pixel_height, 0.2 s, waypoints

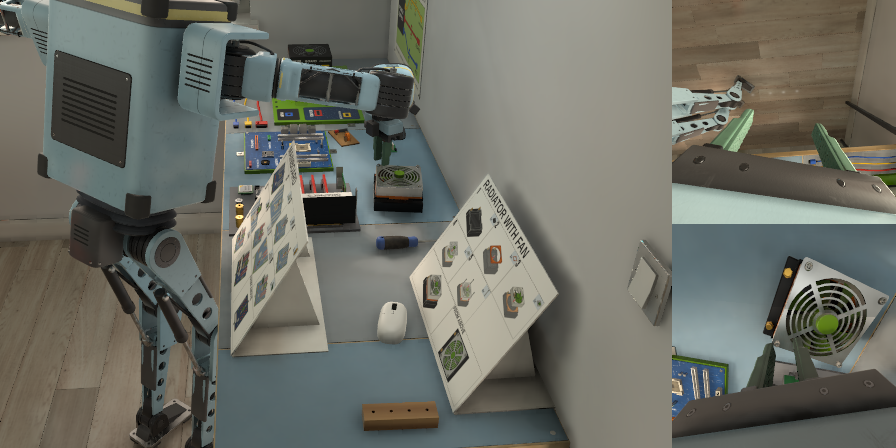R 141 928 1838, 0 100 0, 53 0 -85, 26. L -624 758 2076, -1 100 1, 20 -1 98, 82. Base. Camera 1021, 1 53 85, 100 -2 0

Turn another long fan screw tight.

R377159082500447500500 L107059263 B500500500
